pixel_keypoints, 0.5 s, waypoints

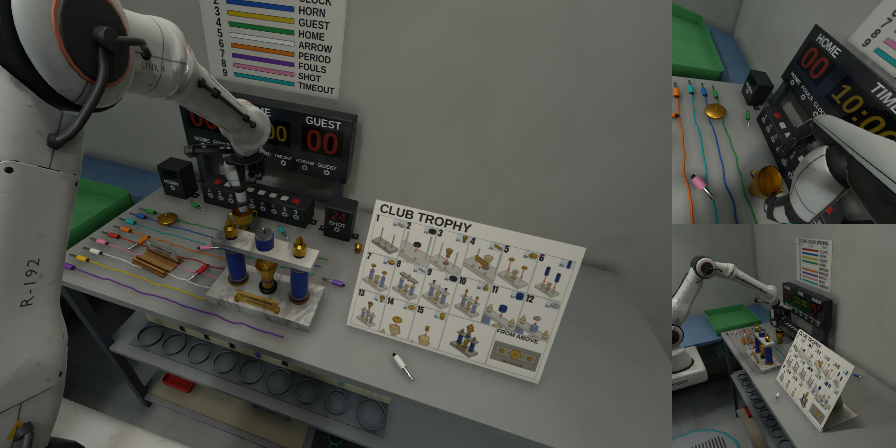R -269 -75 871, -8 78 62, -34 -60 72, 71, tips 21 20 177, 33 113 178, 9 113 178, -14 57 94, -30 55 85. Base. Camera 634, 8 -78 -62

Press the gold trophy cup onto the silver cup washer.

R401421529407492524404463529t501501500i500501500m500500500r500500499l500500499
